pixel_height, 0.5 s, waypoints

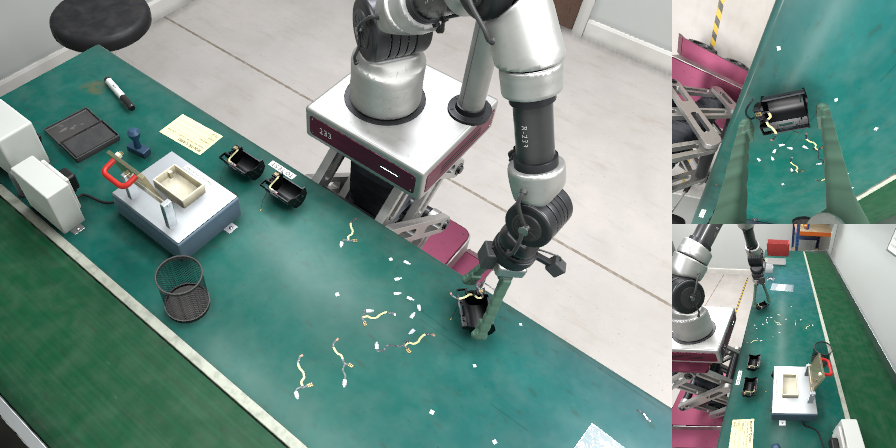R 267 937 570, -16 99 1, 2 1 -100, 96. Camera 982, 2 78 63, 100 -2 0

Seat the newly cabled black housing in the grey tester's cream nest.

R473306041500500500474
